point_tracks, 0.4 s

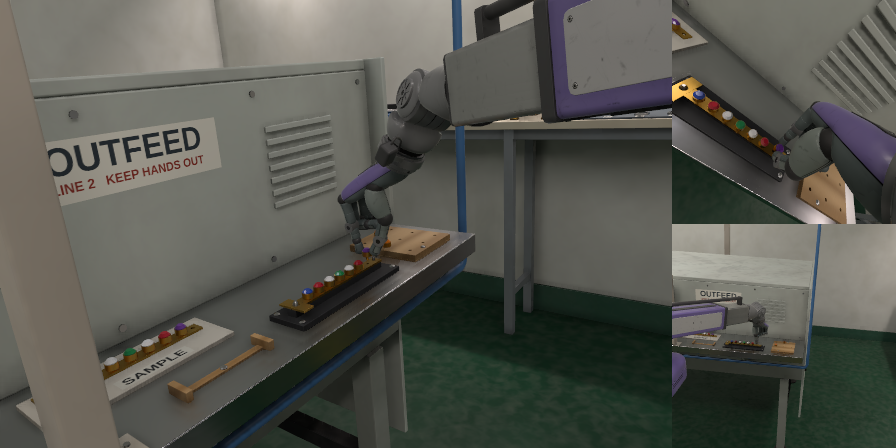R 48 34 758, 13 96 25, -77 -6 63, 0, tips 15 37 122, 15 65 123, 7 35 84, -8 31 75, -18 31 68. Base. Camera 294, -9 -96 -28
0: (358.1, 165.5, 0.729)
1: (373.2, 246.3, 0.752)
2: (362.2, 245.1, 0.765)
3: (0.015, 0.037, 0.122)
4: (0.015, 0.065, 0.123)
5: (0.007, 0.035, 0.084)
6: (-0.008, 0.031, 0.075)
7: (-0.018, 0.031, 0.068)
base: (0.000, 0.000, 0.000)

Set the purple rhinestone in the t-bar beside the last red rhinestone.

0: (358.0, 169.8, 0.731)
1: (373.1, 250.2, 0.754)
2: (362.1, 249.0, 0.767)
3: (0.015, 0.038, 0.121)
7: (-0.017, 0.032, 0.068)
